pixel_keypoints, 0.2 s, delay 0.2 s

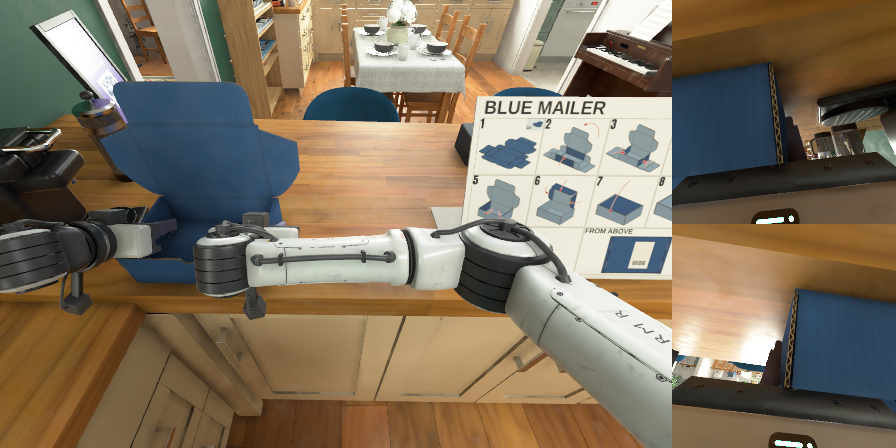R -120 8 569, 2 -14 99, -100 -2 1, 10. L -350 2 574, 1 -15 99, -100 -2 1, 9. Base. Head 0 45. Camera 427, 0 -71 -71

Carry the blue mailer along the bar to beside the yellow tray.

R425534518446510513436509513 L285522503319502502342502501 B500500500
